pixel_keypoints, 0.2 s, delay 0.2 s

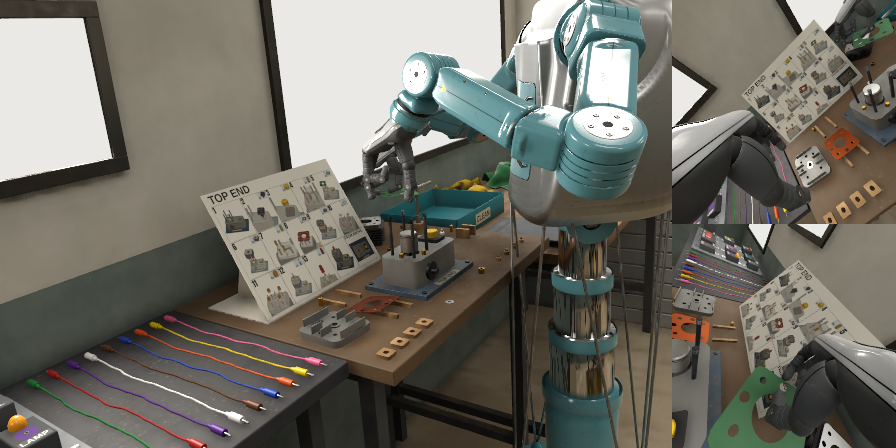R 119 -69 1432, 14 99 9, -98 15 -12, 9, tips 17 29 107, 18 62 108, 6 44 66. L 93 -54 1015, 10 96 26, 78 9 -61, 40, tips 15 -9 125, 15 -84 125, 6 -43 74. Base. Camera 498, -10 -96 -26

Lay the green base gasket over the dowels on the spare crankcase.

R543392426556467429549470426t499501499i501497498m500500500 L546350500565454502539451498t500500500i500500500m500500499 B500500500
